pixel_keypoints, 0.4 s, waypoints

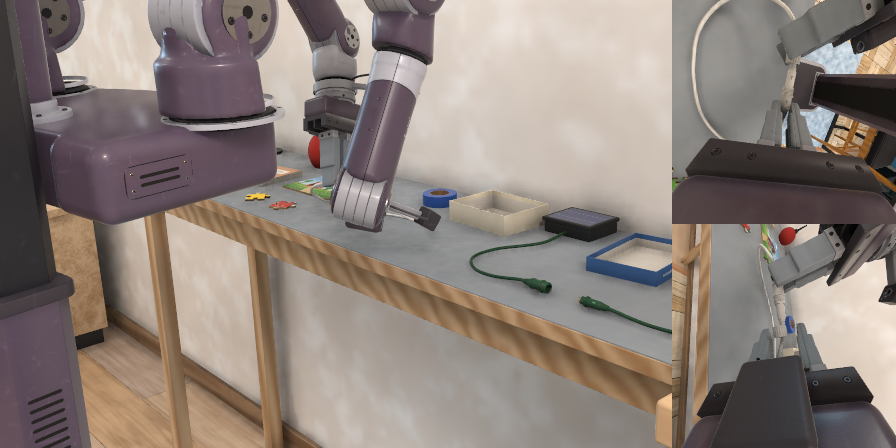R 58 -45 1313, 13 -6 99, 17 -98 -8, 36. L 0 -69 1365, 1 99 -15, -69 -10 -72, 12. Base. Camera 413, -6 -96 -29

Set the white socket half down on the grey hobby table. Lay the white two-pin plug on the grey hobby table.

R537398510520472494539429512 L488319490493432503502432496 B500500500
